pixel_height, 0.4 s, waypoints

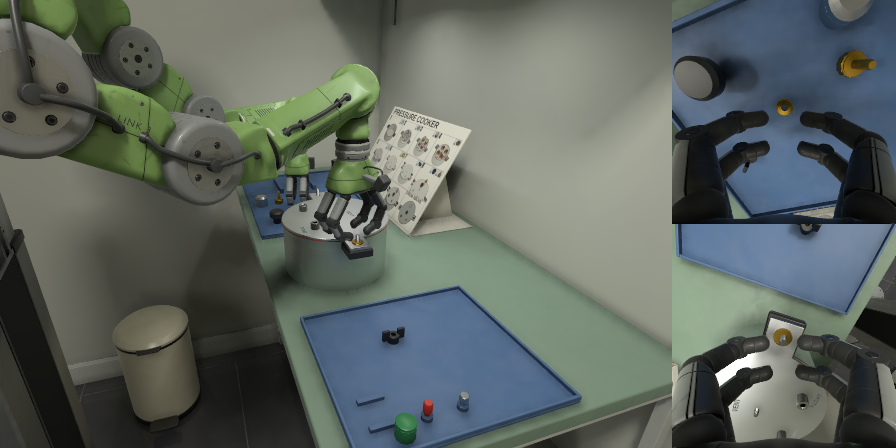R 28 333 696, 0 100 0, -79 0 -61, 27, tips 18 -22 131, 18 21 131, -18 20 131, -18 -21 130. L -110 432 1118, 0 100 -1, 2 1 100, 30, tips 19 23 131, 18 -23 131, -18 -23 130, -18 23 130. Base. Camera 465, 0 41 91, 100 1 0

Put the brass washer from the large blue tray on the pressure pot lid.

R361232152499431500499t500500500i500500500m500501500r500500500 L298202032500500500501t500500501i500500500m500500500r500500500 B500500500
